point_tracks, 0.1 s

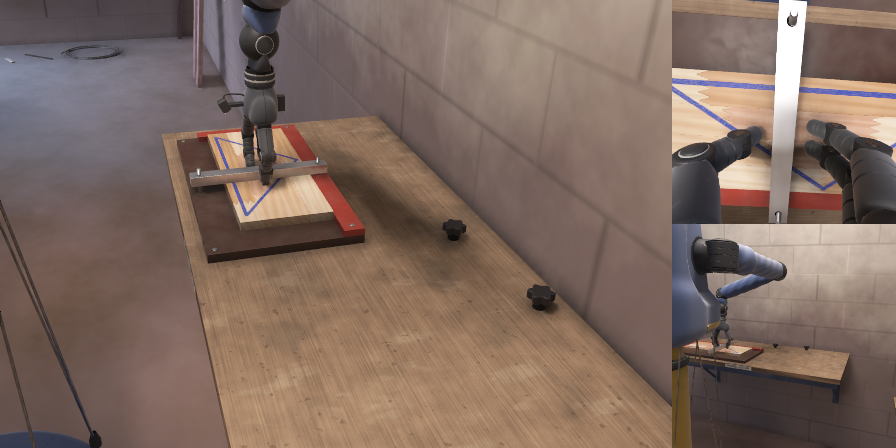R -156 -119 1462, -4 88 48, -29 -47 83, 56, tips 0 -40 176, 15 39 178, -15 39 178. Base. Camera 1475, 2 -88 -48
0: (259.3, 111.3, 1.405)
1: (263.9, 173.5, 1.431)
2: (256.5, 158.9, 1.494)
3: (0.000, -0.040, 0.176)
4: (0.015, 0.039, 0.178)
5: (-0.015, 0.039, 0.178)
base: (0.000, 0.000, 0.000)

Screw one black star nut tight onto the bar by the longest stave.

0: (259.4, 109.1, 1.402)
1: (264.0, 171.5, 1.428)
2: (256.5, 156.9, 1.491)
4: (0.015, 0.039, 0.177)
